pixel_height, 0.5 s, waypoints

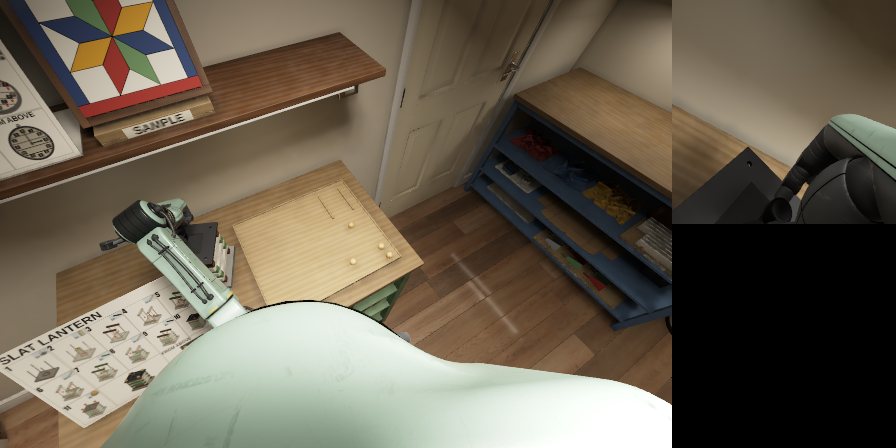R -447 694 424, 0 100 1, -32 -1 95, 9, tips 19 35 148, 21 74 150, 9 54 76, -13 51 67. Base. Camera 936, 0 83 55, 100 0 0

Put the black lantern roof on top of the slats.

R181234236500500500491t503519495i503481493m500500500r500499501 B500500500
